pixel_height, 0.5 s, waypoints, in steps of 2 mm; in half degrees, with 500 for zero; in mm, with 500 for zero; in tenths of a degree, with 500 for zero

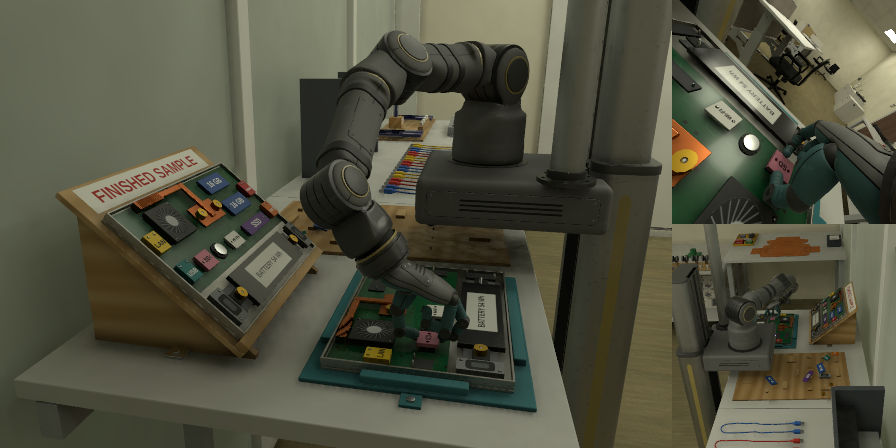R 110 342 609, 3 100 4, 97 -2 -25, 12, tips 14 22 91, 15 56 92, 6 38 53. Base. Camera 1124, 0 30 95, 100 1 0

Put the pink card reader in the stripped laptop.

R427344389500500500488t502509497i501490495m500500500
